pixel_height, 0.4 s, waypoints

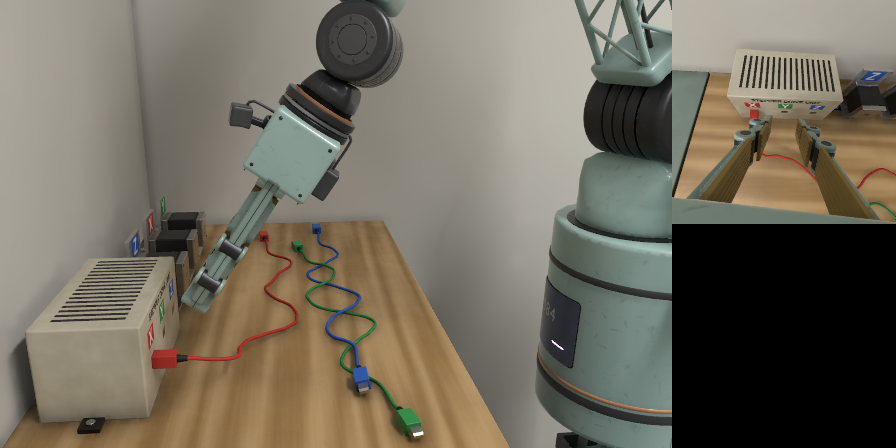R -158 292 689, -55 83 0, 1 1 100, 45. Base. Camera 413, 0 30 95, 100 0 0

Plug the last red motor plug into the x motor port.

R238231134501553500500 B500500500
